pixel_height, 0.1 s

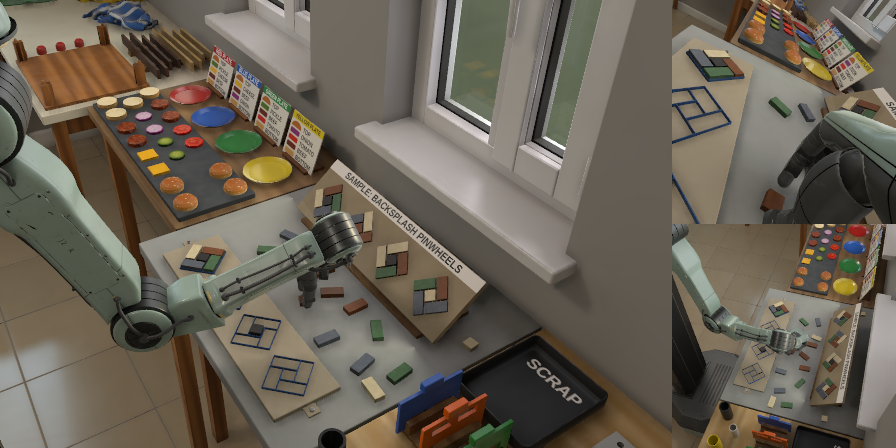R -50 902 985, -7 100 -1, -20 -1 98, 15, tips 19 32 149, 21 80 150, 8 52 89, -13 48 79. Base. Camera 930, 1 60 80, 100 -1 0

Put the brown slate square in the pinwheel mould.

R304294019500499500494t500504500i500496500m500500500r500500500 B500500500
